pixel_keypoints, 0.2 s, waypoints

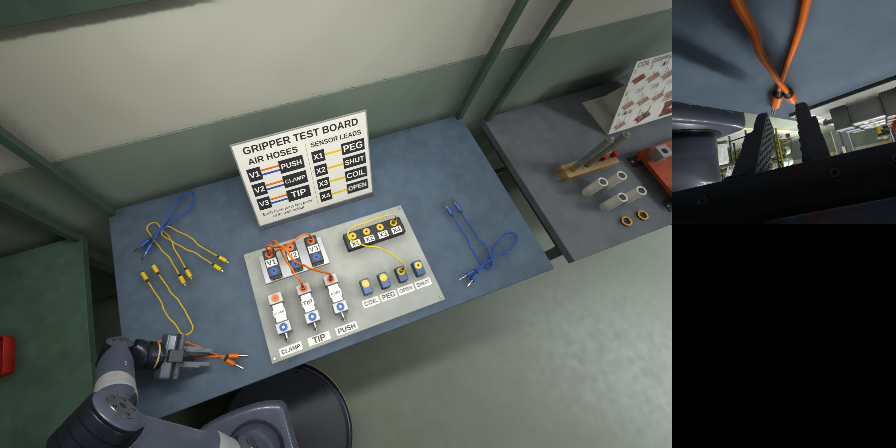R -371 379 946, 73 28 62, 1 -92 40, 25. Base. Camera 1086, 3 -39 -92

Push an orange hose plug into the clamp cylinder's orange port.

R331695516374705518376688512 B500501500
